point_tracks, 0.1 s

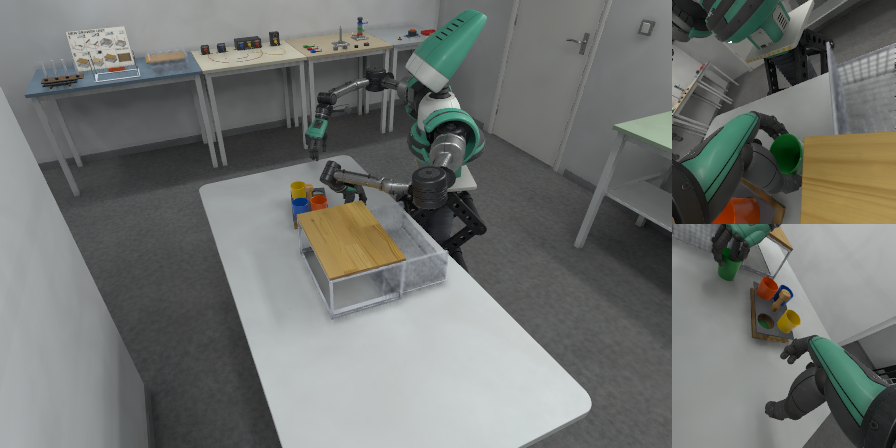R -67 -292 1775, -1 82 58, -41 52 -75, 70, tips 15 4 124, 23 89 125, 6 89 125, -10 41 66, -22 39 60. L 65 -46 1529, 2 81 59, -64 46 -61, 61, tips 15 -8 125, 24 -84 126, 6 -83 125, -10 -40 66, -21 -39 60. Base. Camera 930, -2 -81 -59
0: (318.3, 124.8, 1.706)
1: (323.5, 148.1, 1.808)
2: (314.0, 156.8, 1.741)
3: (0.015, 0.004, 0.124)
4: (0.023, 0.089, 0.125)
5: (0.006, 0.089, 0.125)
6: (-0.010, 0.041, 0.066)
7: (-0.022, 0.039, 0.060)
10: (353.3, 180.9, 1.458)
11: (346.1, 215.2, 1.504)
12: (360.0, 205.1, 1.554)
13: (0.015, -0.008, 0.125)
14: (0.024, -0.084, 0.126)
15: (0.006, -0.083, 0.125)
16: (-0.010, -0.040, 0.066)
17: (-0.021, -0.039, 0.060)
base: (0.000, 0.000, 0.000)

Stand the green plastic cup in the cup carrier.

3: (0.015, 0.003, 0.124)
7: (-0.021, 0.039, 0.060)
10: (353.4, 180.9, 1.458)
11: (346.8, 214.7, 1.507)
12: (359.5, 205.5, 1.552)
13: (0.015, -0.011, 0.125)
14: (0.024, -0.079, 0.126)
15: (0.006, -0.078, 0.125)
